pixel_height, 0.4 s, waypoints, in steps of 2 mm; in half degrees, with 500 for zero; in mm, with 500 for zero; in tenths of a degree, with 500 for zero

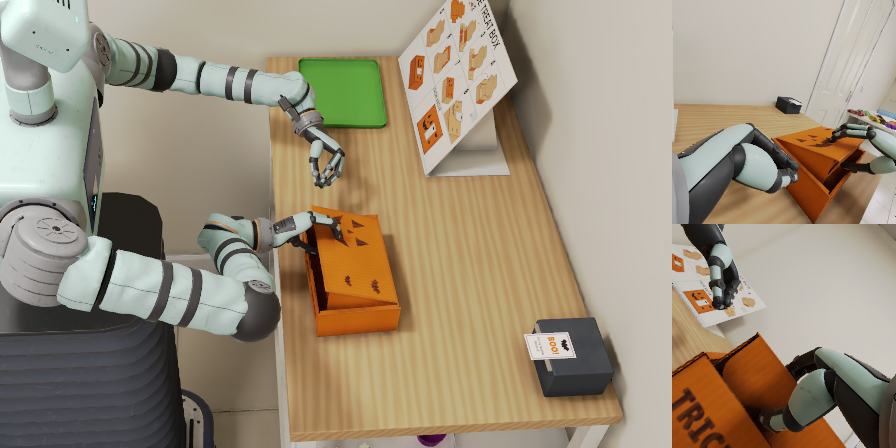R 53 1231 1092, 70 71 10, 68 -70 24, 41, tips 13 12 105, 18 66 105, 4 65 105. L 45 1218 1238, -17 49 -85, -98 0 20, 0, tips 12 -33 104, 18 -40 105, 4 -40 105. Base. Camera 2190, 4 73 68, 100 -6 0

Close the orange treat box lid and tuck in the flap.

R318243479496500535503t500498500i500502500m500502500 L321181486t501496498i500499500m500501500 B500500500
